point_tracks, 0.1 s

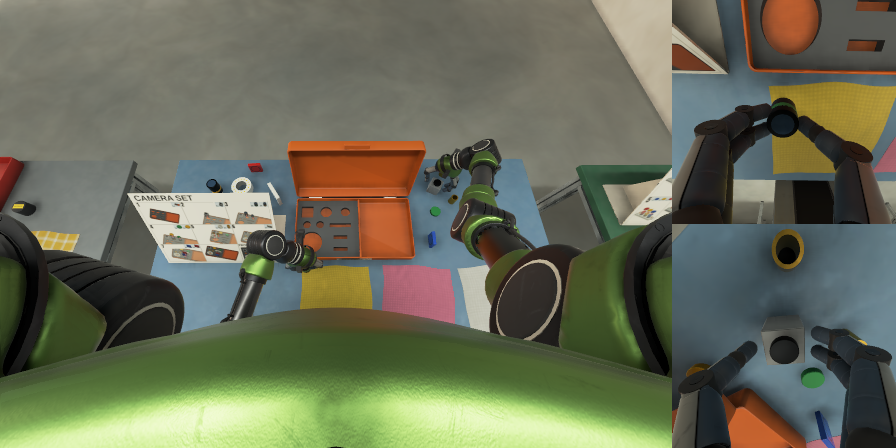R 402 -162 1015, 0 37 93, 89 42 -16, 59, tips 0 -39 145, 12 38 147, -12 38 147. L -100 137 833, 0 37 93, 100 7 -3, 26, tips 0 22 145, 12 -21 146, -12 -20 146. Base. Head 0 69. Camera 939, 0 -36 -93
0: (448.6, 164.7, 0.903)
1: (426.6, 178.2, 1.021)
2: (445.7, 186.1, 1.008)
3: (0.000, -0.039, 0.145)
4: (0.012, 0.038, 0.147)
5: (-0.012, 0.038, 0.147)
10: (299.6, 256.0, 0.721)
11: (311.4, 265.5, 0.832)
12: (297.5, 264.5, 0.833)
13: (0.000, 0.022, 0.145)
14: (0.012, -0.021, 0.146)
15: (-0.012, -0.020, 0.146)
base: (0.000, 0.000, 0.000)
head: (0.000, 1.199)

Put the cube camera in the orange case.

0: (448.4, 164.8, 0.904)
1: (426.4, 178.3, 1.022)
2: (445.6, 186.1, 1.009)
10: (299.6, 256.0, 0.721)
11: (309.1, 265.3, 0.832)
12: (299.7, 264.7, 0.833)
13: (0.000, 0.010, 0.141)
14: (0.012, -0.011, 0.143)
15: (-0.012, -0.011, 0.143)
head: (0.000, 1.197)
